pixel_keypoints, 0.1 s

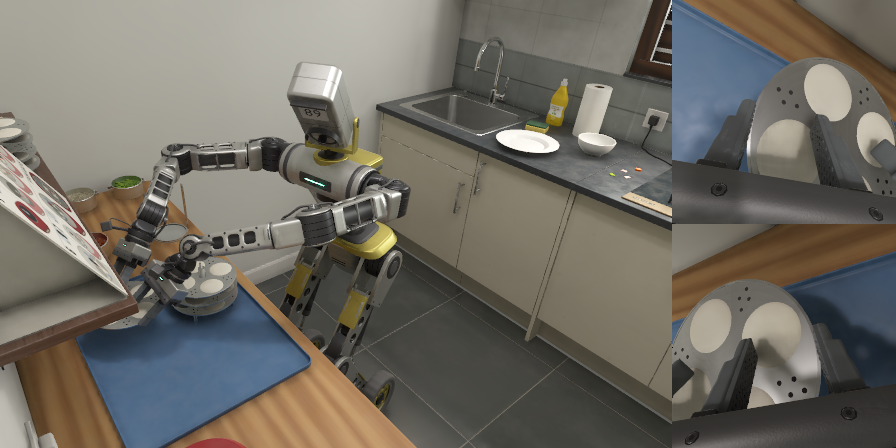R -565 160 1262, -38 90 -20, -68 -12 73, 48. L -470 211 1180, -67 74 4, -67 -62 41, 47. Base. Camera 931, 3 -85 -52

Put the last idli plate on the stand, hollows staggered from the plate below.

R305503493291571493280566487 L344544503305588498319613503 B500500500
